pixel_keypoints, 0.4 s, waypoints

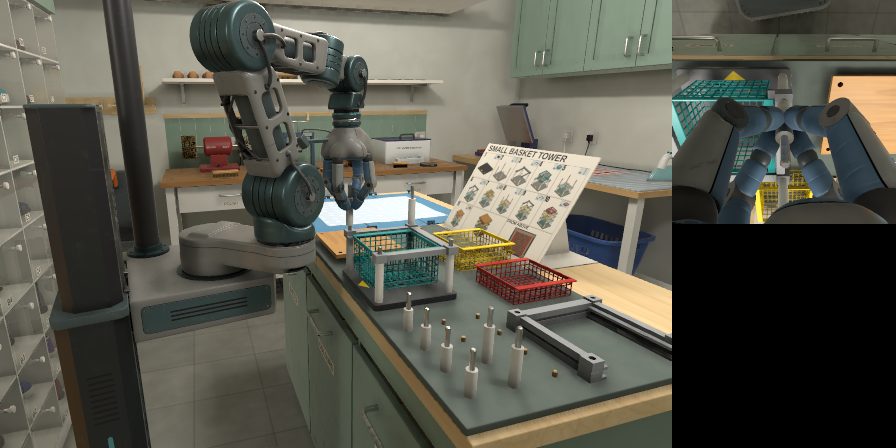R 28 -49 956, 3 96 28, 46 -27 85, 10, tips 0 -13 157, 13 0 157, 0 16 157, -16 0 157. Base. Camera 391, -1 -96 -26

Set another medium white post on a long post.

R510390503510474507513471499t500513493i479500488m500480489r520500489 B500500500
